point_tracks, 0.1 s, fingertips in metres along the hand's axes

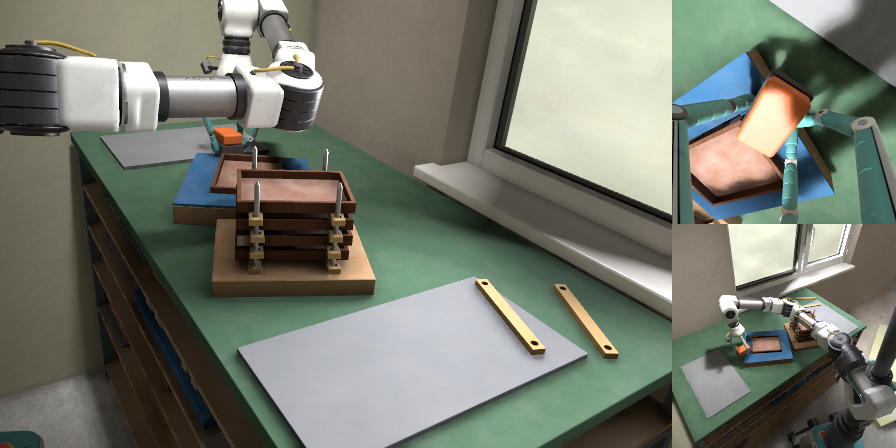R -228 -172 1287, -7 95 29, 83 -11 55, 35, tips 0 -43 198, 5 13 194, -4 13 194. Base. Camera 1290, 8 -89 -44
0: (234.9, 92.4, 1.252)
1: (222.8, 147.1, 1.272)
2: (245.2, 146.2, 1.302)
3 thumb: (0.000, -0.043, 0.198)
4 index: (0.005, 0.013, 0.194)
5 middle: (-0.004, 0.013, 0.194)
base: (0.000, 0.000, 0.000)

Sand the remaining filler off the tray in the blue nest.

0: (237.2, 91.9, 1.261)
1: (228.1, 146.1, 1.285)
2: (244.3, 145.6, 1.307)
3 thumb: (-0.001, -0.007, 0.190)
4 index: (-0.002, -0.004, 0.188)
5 middle: (0.007, -0.014, 0.184)
base: (0.000, 0.000, 0.001)
